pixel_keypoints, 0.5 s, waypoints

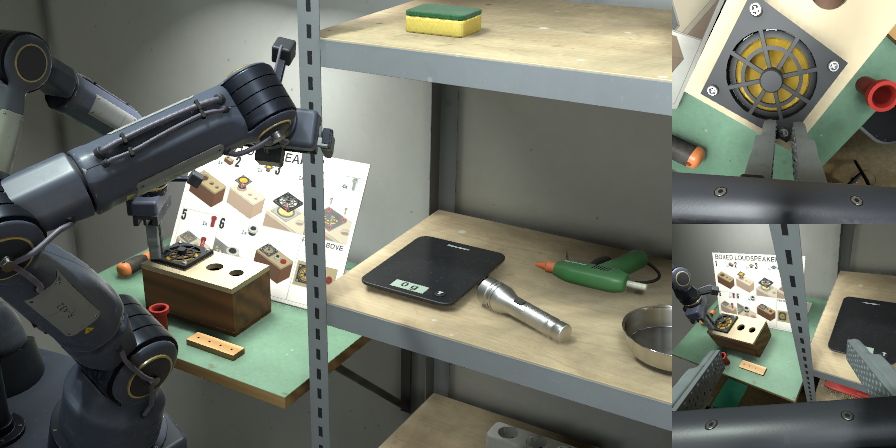R -70 -107 1274, 7 12 99, 99 12 -9, 110. L -345 50 1832, 2 92 39, -6 39 -92, 14. Base. Camera 876, -2 -92 -39

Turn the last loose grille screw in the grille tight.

R434349500400371500495387500 L315451500316540506326536495 B500500500
